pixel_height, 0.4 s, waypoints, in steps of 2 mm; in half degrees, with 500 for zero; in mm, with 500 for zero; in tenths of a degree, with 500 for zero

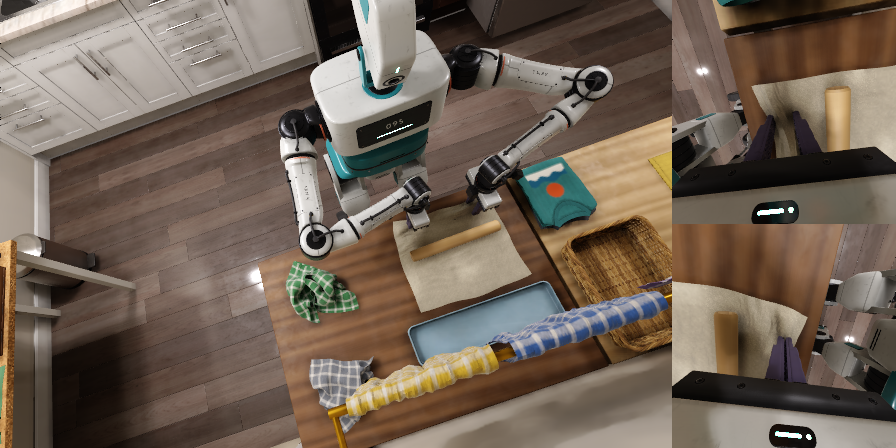R 91 1148 410, 0 100 0, -31 0 95, 2. L 300 1163 467, 0 100 0, 30 0 -95, 33. Base. Camera 1976, -13 93 34, 99 14 0

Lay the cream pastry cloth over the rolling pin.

R410223414500500500501 L472205406500500500493 B500500500
